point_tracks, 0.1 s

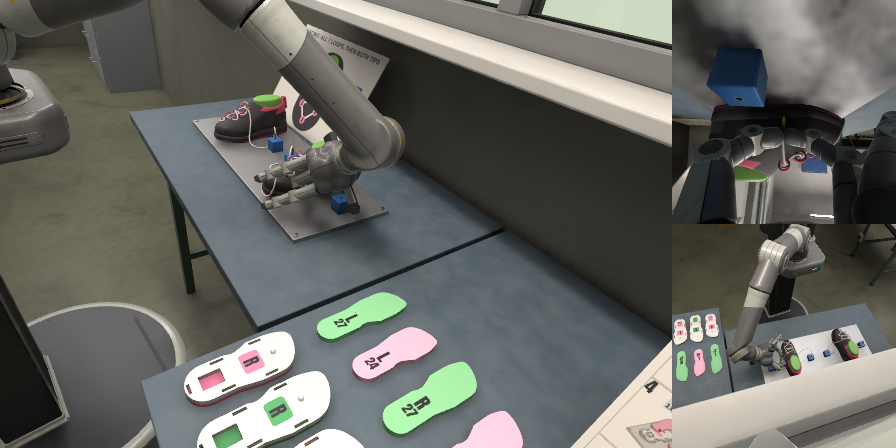R -53 -97 943, -42 14 89, -86 24 -45, 0, tips 0 -13 158, 30 123 158, 0 9 161, -30 119 162. Base. Camera 532, 9 -81 -58
0: (333.9, 166.4, 0.835)
1: (315.6, 179.5, 0.947)
2: (307.8, 181.2, 0.938)
3: (0.000, -0.013, 0.158)
4: (0.030, 0.123, 0.158)
5: (0.000, 0.009, 0.161)
6: (-0.030, 0.119, 0.162)
base: (0.000, 0.000, 0.000)

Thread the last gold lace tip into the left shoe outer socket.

0: (333.8, 166.4, 0.836)
1: (315.4, 179.4, 0.948)
2: (307.6, 181.1, 0.939)
3: (0.000, -0.009, 0.155)
4: (0.030, 0.121, 0.159)
5: (0.000, 0.001, 0.156)
6: (-0.030, 0.122, 0.160)
